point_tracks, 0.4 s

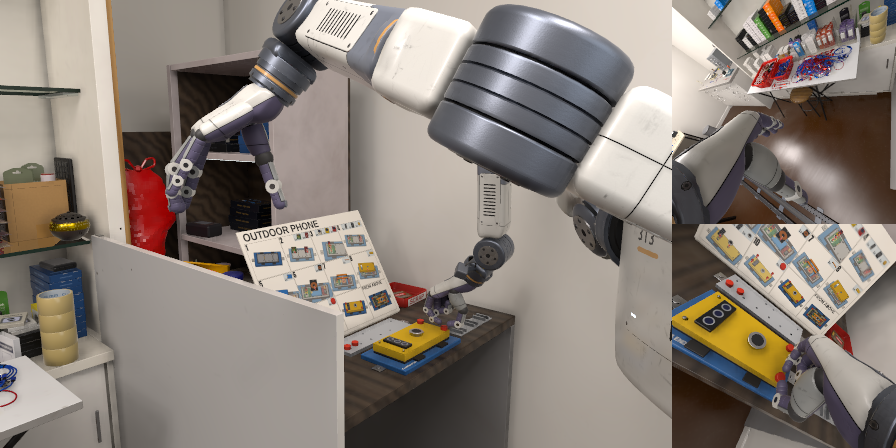R 249 237 1194, 1 98 19, -73 -12 67, 6, tips 17 31 107, 18 60 108, 7 45 63, -10 42 56, -22 42 51. L -127 -29 629, 1 98 18, 100 -1 1, 96, tips 15 12 123, 21 -106 124, 4 -106 125, -13 -107 122, -28 -104 102. Base. Camera 1311, -1 -98 -18
0: (444.9, 275.8, 1.172)
1: (448.3, 327.5, 1.185)
2: (438.3, 324.6, 1.203)
3: (0.017, 0.031, 0.107)
4: (0.018, 0.060, 0.108)
5: (0.007, 0.045, 0.063)
6: (-0.010, 0.042, 0.056)
7: (-0.022, 0.042, 0.051)
10: (225.1, 97.4, 0.606)
11: (277.7, 198.6, 0.629)
12: (181.8, 199.7, 0.628)
13: (0.015, 0.012, 0.123)
14: (0.021, -0.106, 0.124)
15: (0.004, -0.106, 0.125)
16: (-0.013, -0.107, 0.122)
17: (-0.028, -0.104, 0.102)
base: (0.000, 0.000, 0.000)

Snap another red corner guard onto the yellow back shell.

0: (445.0, 275.0, 1.171)
1: (448.1, 326.7, 1.185)
2: (438.6, 323.9, 1.202)
3: (0.018, 0.032, 0.107)
4: (0.018, 0.062, 0.108)
5: (0.007, 0.043, 0.072)
6: (-0.010, 0.041, 0.064)
7: (-0.022, 0.040, 0.056)
10: (225.3, 97.2, 0.606)
11: (277.9, 198.5, 0.629)
12: (181.9, 199.5, 0.628)
